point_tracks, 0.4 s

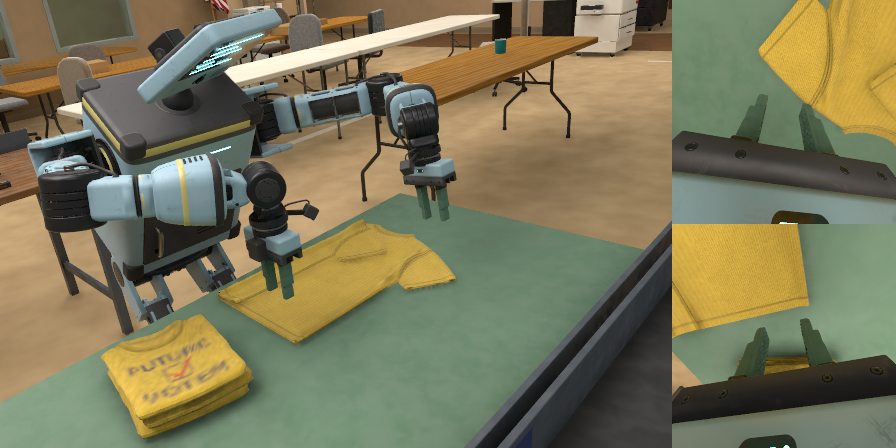R -106 120 1090, 10 91 41, 68 24 -69, 39. L 220 -22 1276, 21 93 29, -65 -9 76, 40. Base. Camera 1453, -10 -91 -41
0: (269.5, 229.2, 1.041)
1: (269.3, 281.8, 1.110)
2: (288.6, 291.6, 1.069)
10: (425.4, 160.6, 1.240)
11: (424.1, 211.9, 1.298)
12: (445.2, 214.0, 1.253)
base: (0.000, 0.000, 0.000)

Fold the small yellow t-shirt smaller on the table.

0: (274.9, 242.1, 1.050)
1: (275.0, 293.9, 1.117)
2: (293.0, 303.4, 1.079)
10: (430.8, 179.0, 1.228)
11: (427.1, 228.9, 1.289)
12: (446.9, 233.0, 1.248)
